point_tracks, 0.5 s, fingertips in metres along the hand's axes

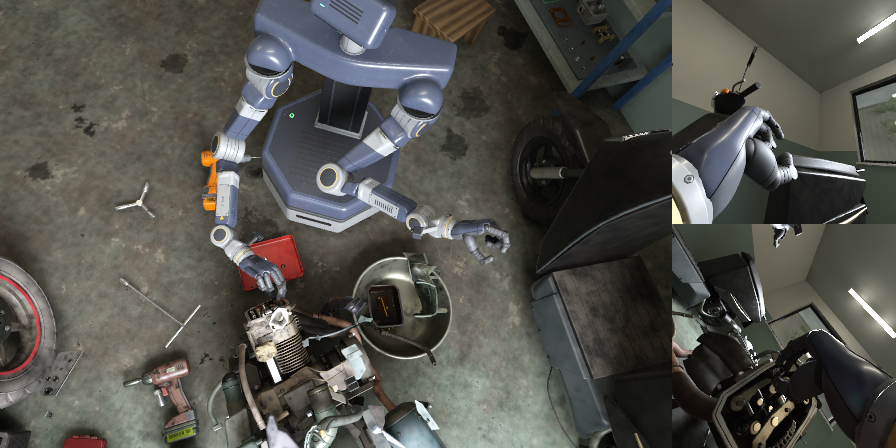R -175 208 1288, 34 93 14, 73 -17 -67, 16, tips 15 31 124, 24 62 125, 6 62 125, -10 40 66, -22 39 60. L 399 82 1060, 57 77 -28, -50 59 63, 12, tips 18 -28 106, 17 -66 108, 6 -43 74, -10 -40 66, -22 -39 60. Base. Camera 1641, 11 -37 -92
0: (260.6, 256.4, 1.271)
1: (271.7, 294.1, 1.300)
2: (279.6, 293.4, 1.275)
3 thumb: (0.015, 0.031, 0.124)
4 index: (0.024, 0.062, 0.125)
5 middle: (0.006, 0.062, 0.125)
6 ring: (-0.010, 0.040, 0.066)
7 little: (-0.022, 0.039, 0.060)
10: (467.3, 218.7, 1.093)
11: (494.9, 260.4, 1.070)
12: (504.7, 253.1, 1.050)
13 thumb: (0.018, -0.028, 0.106)
14 index: (0.017, -0.066, 0.108)
15 middle: (0.006, -0.043, 0.074)
16 ring: (-0.010, -0.040, 0.066)
17 little: (-0.022, -0.039, 0.060)
base: (0.000, 0.000, 0.000)

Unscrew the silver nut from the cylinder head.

0: (261.5, 255.8, 1.272)
1: (277.9, 291.4, 1.305)
2: (274.6, 295.5, 1.269)
7 little: (-0.021, 0.039, 0.059)
10: (467.3, 218.8, 1.093)
11: (494.8, 260.5, 1.070)
12: (504.8, 253.1, 1.050)
13 thumb: (0.018, -0.027, 0.106)
14 index: (0.017, -0.067, 0.108)
15 middle: (0.006, -0.044, 0.073)
